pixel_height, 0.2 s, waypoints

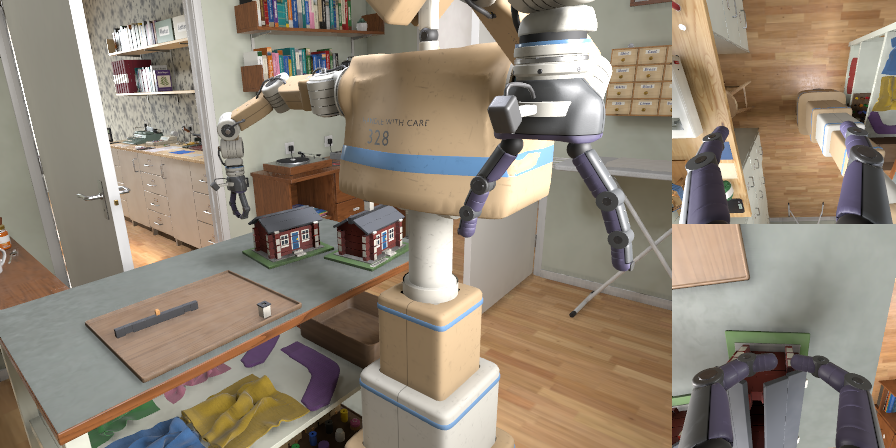R -339 428 1478, 0 100 0, -59 0 81, 13, tips 0 -15 130, 0 14 131. L 186 157 424, 0 100 0, -71 0 71, 126, tips 0 75 146, 0 -74 147. Base. Camera 575, -2 30 95, 100 5 0

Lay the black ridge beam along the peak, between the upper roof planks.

R238219144500491500502t500499500i500500500 L536237418 B500500500
